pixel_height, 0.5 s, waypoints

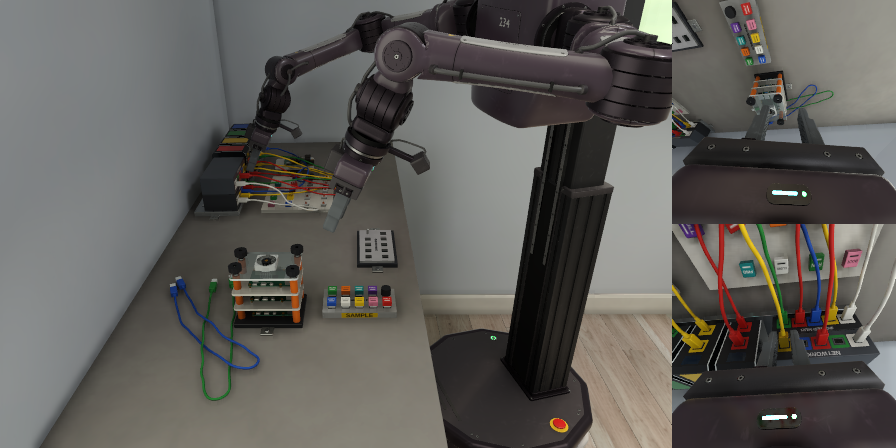R -257 547 1400, -41 91 2, -4 1 -100, 18. L -13 391 761, -37 93 9, -26 -1 -96, 40. Base. Camera 640, -1 47 88, 100 3 0

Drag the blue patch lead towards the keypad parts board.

R254145155499497500500 L334216249 B500500500
